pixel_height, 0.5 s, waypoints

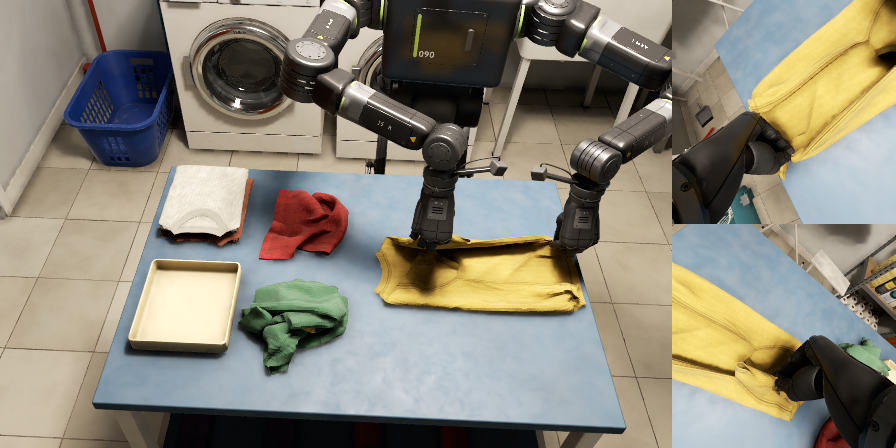R 220 939 847, 5 93 37, -12 38 -92, 0, tips 15 41 124, 22 50 126, 3 49 126, -13 47 121, -28 49 109. L 488 990 889, 1 90 44, 3 -44 90, 0, tips 13 -45 123, 22 -51 126, 2 -52 126, -12 -47 122, -28 -49 109. Base. Camera 1034, 1 73 69, 100 -2 0

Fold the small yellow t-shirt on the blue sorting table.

R434266049512508498500t507544471i496473485m503485491r500500500 L555245036514500500500t509458472i496528485m504515491r500500500l500500500 B500500500
